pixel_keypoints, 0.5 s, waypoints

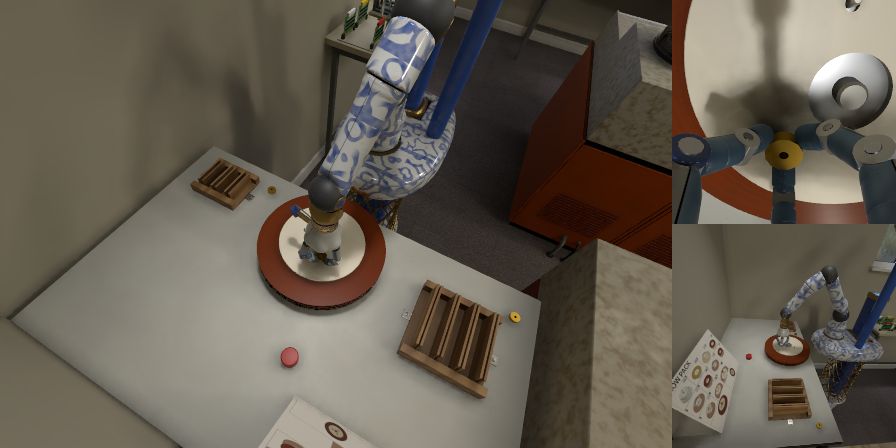R -38 83 813, -8 57 82, 93 -25 27, 19, tips 0 -17 145, 15 9 145, -16 9 145. Base. Camera 810, 8 -56 -82

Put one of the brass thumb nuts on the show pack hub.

R487506495480547498490543493t500522487i473484481m528484480 B500500500
